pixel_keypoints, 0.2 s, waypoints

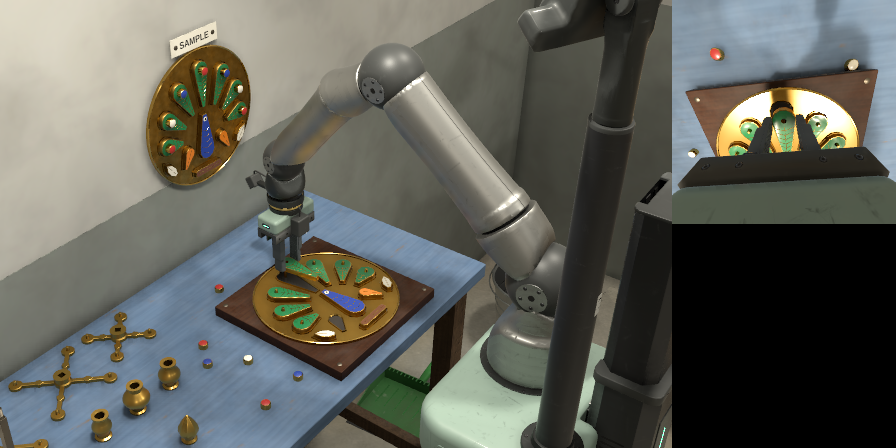R -93 69 1810, 0 84 55, 62 -43 65, 33. Camera 1124, 0 -83 -55

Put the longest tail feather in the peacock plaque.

R448477500447558506453550494
